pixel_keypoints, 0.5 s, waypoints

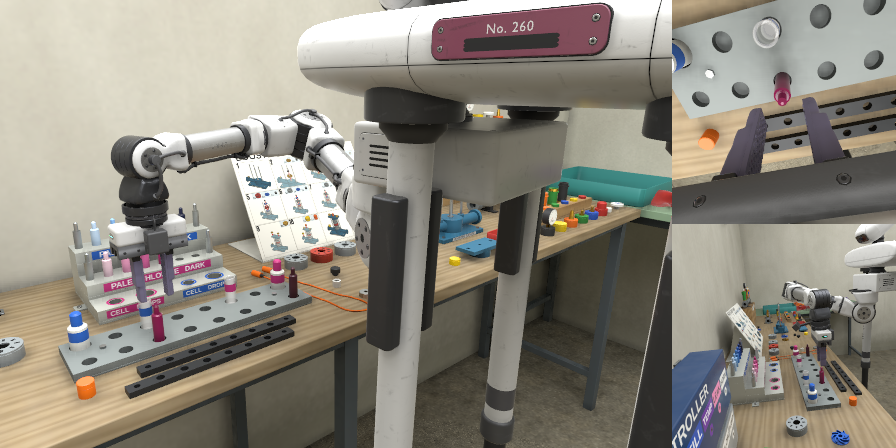R -303 112 818, 0 96 28, 78 -18 61, 34. Base. Camera 1292, 0 -96 -28

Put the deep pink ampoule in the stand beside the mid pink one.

R315539519 B500500500
